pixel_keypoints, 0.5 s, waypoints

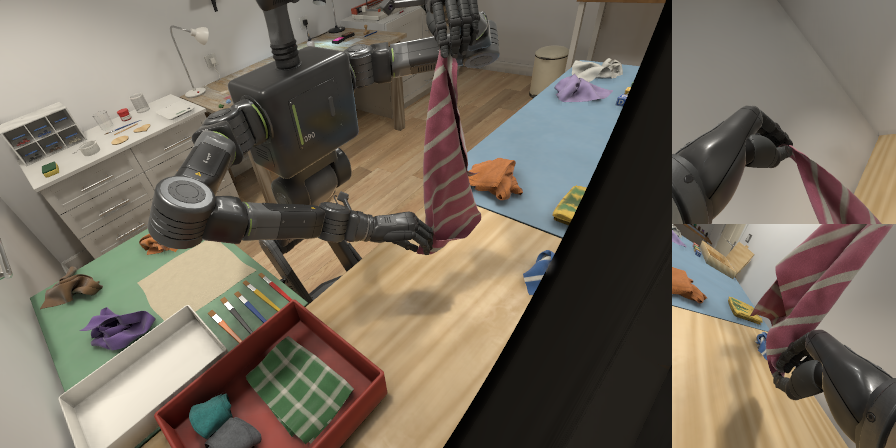R 192 48 899, 61 58 53, 79 -50 -36, 10, tips 15 35 124, 21 59 125, 4 60 125, -12 59 122, -28 61 109. L 192 -299 672, 9 99 -14, 15 12 98, 0, tips 14 -43 124, 20 -54 126, 4 -51 126, -12 -47 121, -28 -49 110. Base. Camera 1619, -17 -75 -64

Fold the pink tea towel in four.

R552483500573535502587524498t500496500i500504500m500503500r500505500l501505500 L600151500t503479491i500515494m501507497r500500500l500500500 B500500500
